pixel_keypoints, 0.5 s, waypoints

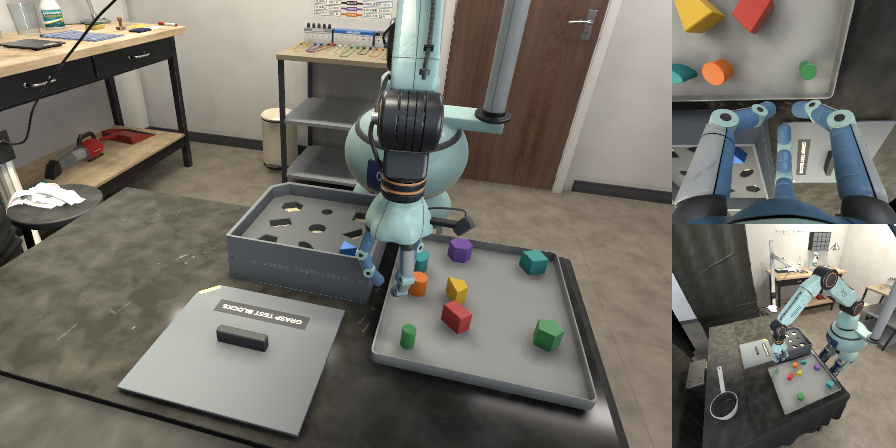R 87 86 690, -2 85 52, -73 34 -59, 23, tips 0 -20 147, 17 10 146, -17 10 146. Base. Camera 1280, 3 -86 -51

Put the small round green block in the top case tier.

R582538474583626477562647471t500501500i501500500m500499500 B500500500
